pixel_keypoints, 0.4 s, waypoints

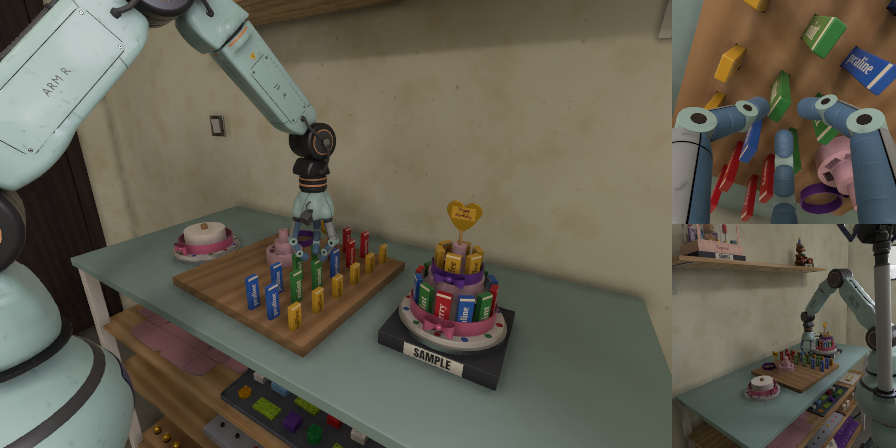R -49 67 764, 0 94 34, -82 -20 54, 27, tips 0 -22 146, 18 11 146, -18 11 146. Base. Camera 1286, 0 -94 -34

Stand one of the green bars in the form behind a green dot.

R477478508485555511472549504t500505501i497498501m503498501
